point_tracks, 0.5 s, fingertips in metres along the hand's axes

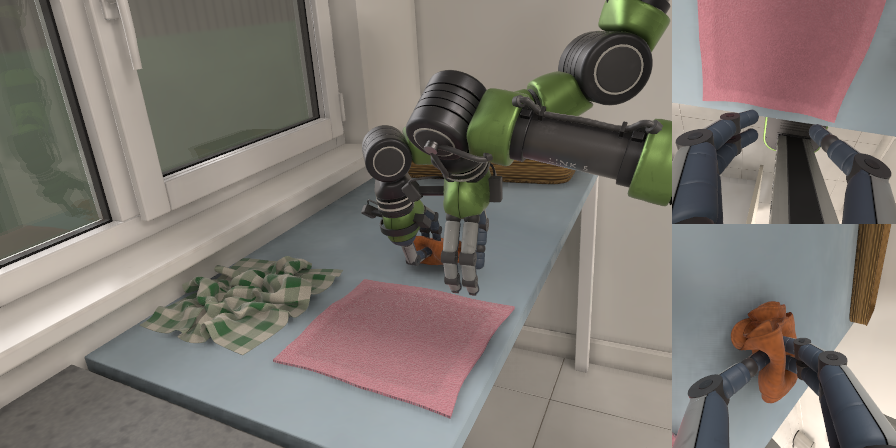R 176 30 1002, 52 34 78, 29 -93 21, 7, tips 0 -22 143, 12 2 147, -12 3 146. L 183 63 724, 12 93 35, 46 -36 81, 56, tips 0 37 146, 12 -36 146, -12 -36 147. Base. Camera 1231, -12 -93 -35
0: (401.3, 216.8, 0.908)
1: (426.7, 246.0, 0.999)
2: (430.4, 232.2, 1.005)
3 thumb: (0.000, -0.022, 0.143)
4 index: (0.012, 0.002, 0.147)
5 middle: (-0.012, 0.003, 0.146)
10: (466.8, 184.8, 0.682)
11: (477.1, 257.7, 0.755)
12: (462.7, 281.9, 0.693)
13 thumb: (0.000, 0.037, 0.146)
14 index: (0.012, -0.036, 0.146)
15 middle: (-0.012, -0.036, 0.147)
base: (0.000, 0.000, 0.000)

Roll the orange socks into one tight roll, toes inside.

0: (404.3, 202.3, 0.910)
1: (421.3, 253.2, 0.985)
2: (433.3, 221.6, 1.009)
3 thumb: (0.000, -0.033, 0.146)
4 index: (0.012, 0.032, 0.146)
5 middle: (-0.012, 0.032, 0.146)
10: (466.9, 184.8, 0.682)
11: (477.1, 257.7, 0.755)
12: (462.7, 281.9, 0.693)
